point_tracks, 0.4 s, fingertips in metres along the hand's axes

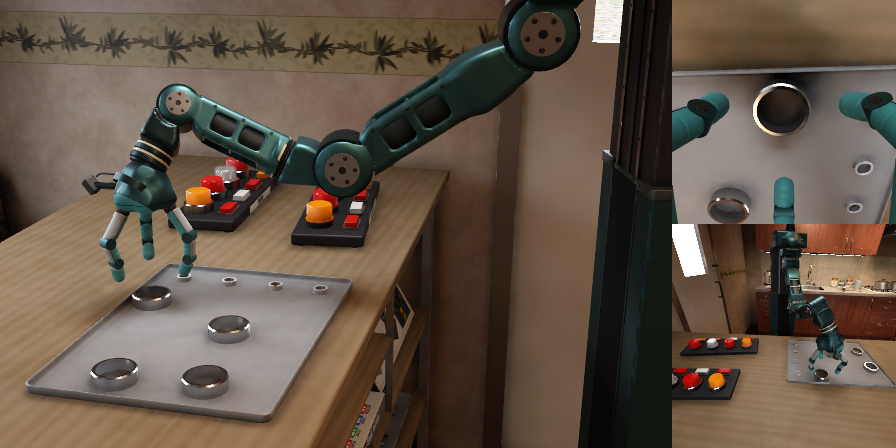R -287 60 1402, 1 95 31, 72 -22 66, 94, tips 0 -55 153, 48 28 153, -48 28 153. Base. Camera 1405, -1 -95 -31
0: (143.7, 187.4, 1.365)
1: (117.4, 271.6, 1.365)
2: (180.2, 253.0, 1.440)
3 thumb: (0.000, -0.055, 0.153)
4 index: (0.048, 0.028, 0.153)
5 middle: (-0.048, 0.028, 0.153)
base: (0.000, 0.000, 0.000)

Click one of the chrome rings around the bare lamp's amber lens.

0: (144.3, 193.1, 1.366)
1: (117.4, 277.2, 1.365)
2: (179.6, 258.7, 1.441)
3 thumb: (0.000, -0.054, 0.153)
4 index: (0.048, 0.027, 0.152)
5 middle: (-0.047, 0.027, 0.153)
